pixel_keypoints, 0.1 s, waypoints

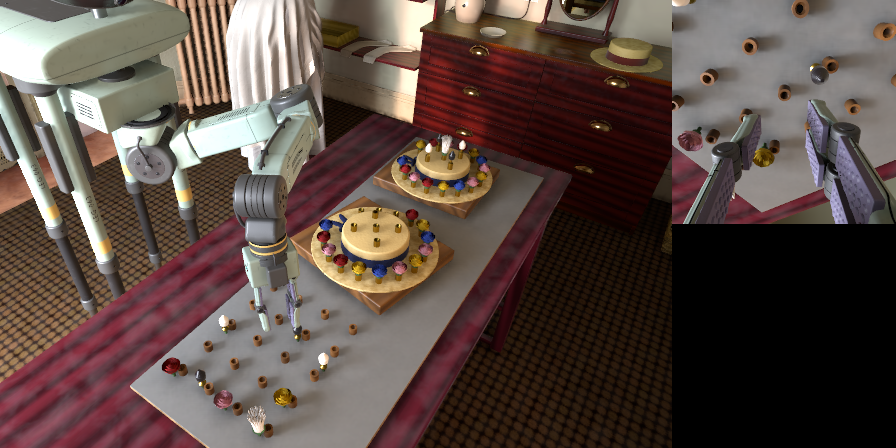R -103 168 911, 6 86 50, 93 -23 29, 38. Base. Camera 1639, 1 -78 -63

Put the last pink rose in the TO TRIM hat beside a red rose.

R403595451396685454429672453
